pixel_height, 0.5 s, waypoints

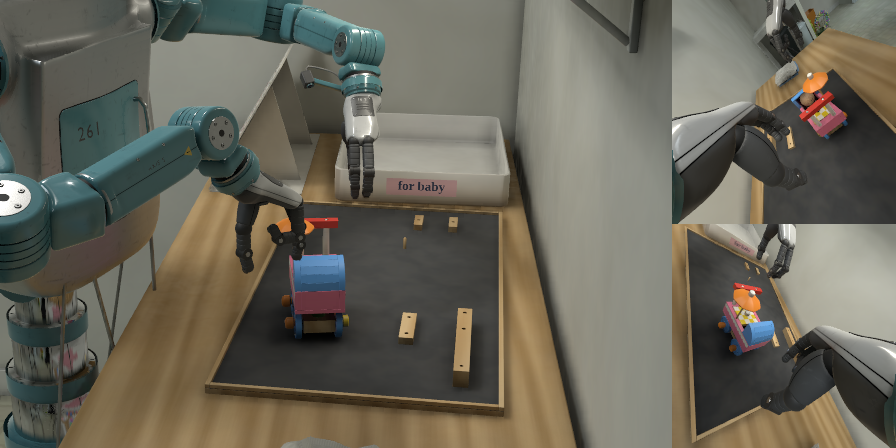R -79 600 1392, 0 100 0, 84 0 54, 40, tips 15 9 125, 15 84 125, 6 44 74. L 40 596 1688, 0 100 -1, -14 1 99, 60, tips 15 -9 125, 24 -84 126, 6 -84 125. Base. Camera 791, 0 37 93, 100 -1 0

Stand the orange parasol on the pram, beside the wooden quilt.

R272256191500500500499t501501499i500500500m500500500 L363180191501492500499t500500500i500500500m500500500
